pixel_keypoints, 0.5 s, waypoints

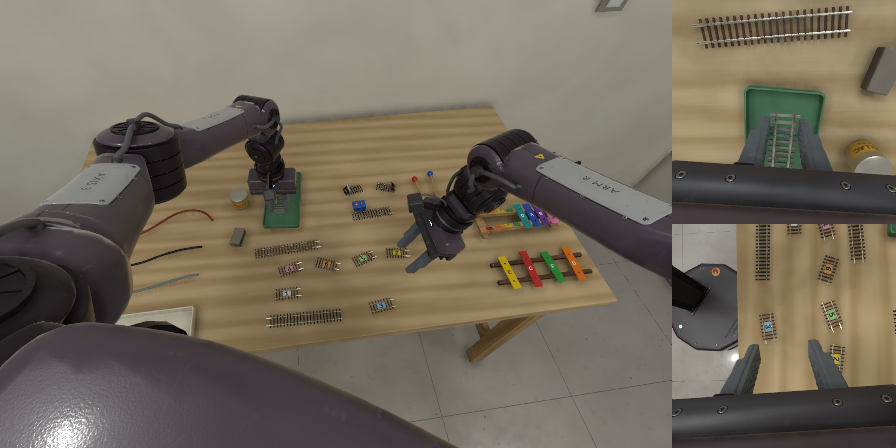R 148 64 700, -42 59 69, -18 -80 57, 50. L -152 -47 903, 0 59 81, -100 2 -1, 29. Camera 773, 0 -58 -82

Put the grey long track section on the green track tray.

R608493500 L438441540441484535447485535
